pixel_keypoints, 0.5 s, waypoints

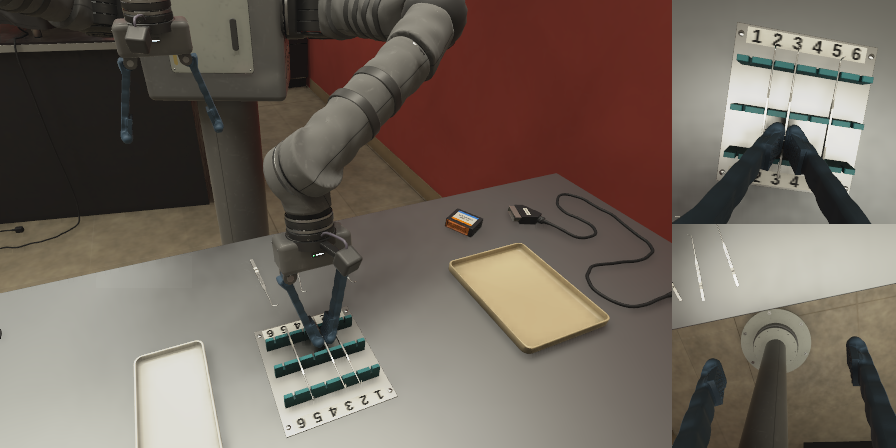R -263 -154 693, -2 81 59, -94 18 -28, 124. L -21 161 625, 8 93 37, -93 20 -31, 0. Camera 1386, 2 -81 -58

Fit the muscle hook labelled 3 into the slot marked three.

L477554502473668498496658505
